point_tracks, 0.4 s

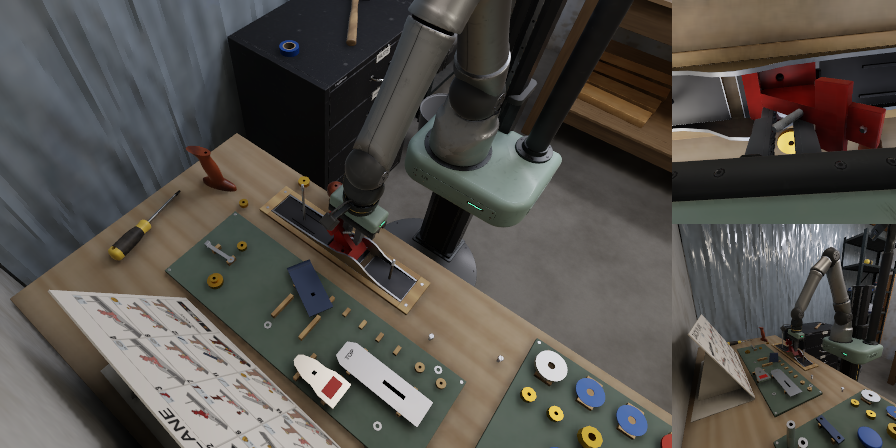R 35 29 941, -8 56 82, -77 -56 30, 15. Base. Camera 1639, 3 -57 -82
0: (358.6, 202.7, 0.843)
1: (358.0, 241.0, 0.936)
2: (345.1, 231.8, 0.947)
base: (0.000, 0.000, 0.000)

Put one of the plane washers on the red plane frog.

0: (360.4, 194.6, 0.823)
1: (358.9, 235.3, 0.915)
2: (346.6, 224.6, 0.928)
